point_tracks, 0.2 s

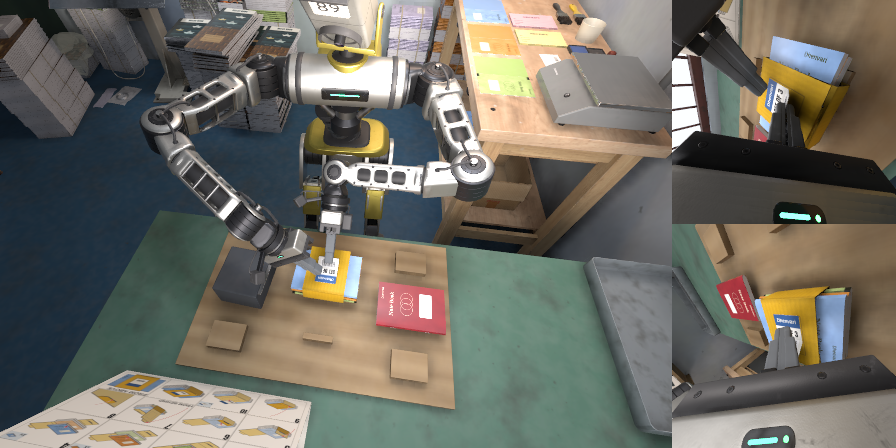R -47 105 762, 63 53 57, -76 27 59, 0. L -17 83 799, -11 98 17, 11 -16 98, 0. Base. Camera 790, 0 -58 -81
0: (277.5, 242.8, 0.694)
1: (318.2, 267.2, 0.756)
2: (312.0, 268.8, 0.768)
10: (333.4, 208.5, 0.779)
11: (328.8, 255.8, 0.809)
12: (327.7, 257.9, 0.789)
base: (0.000, 0.000, 0.000)

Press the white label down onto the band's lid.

0: (285.6, 245.4, 0.704)
1: (325.0, 269.3, 0.766)
2: (318.8, 270.8, 0.778)
10: (333.5, 208.9, 0.780)
11: (328.9, 256.2, 0.809)
12: (327.9, 258.3, 0.790)
